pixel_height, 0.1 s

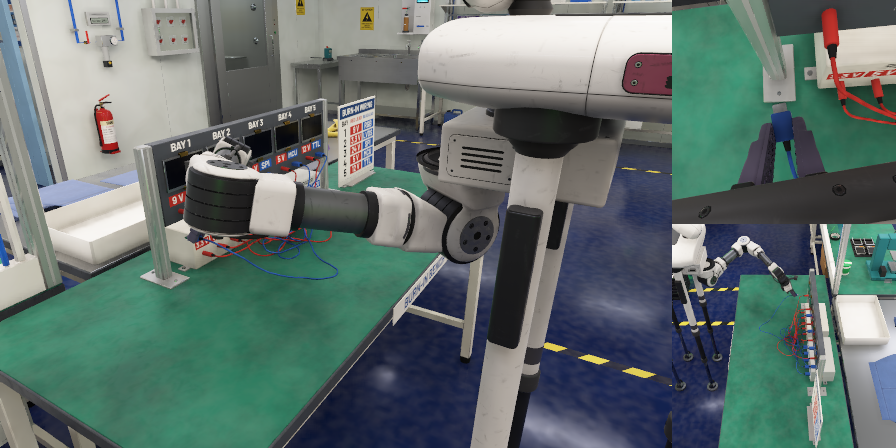R -317 449 993, -47 86 20, 37 -1 93, 19. Base. Camera 587, 0 39 92, 100 1 0

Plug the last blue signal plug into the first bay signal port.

R215218159500506500491
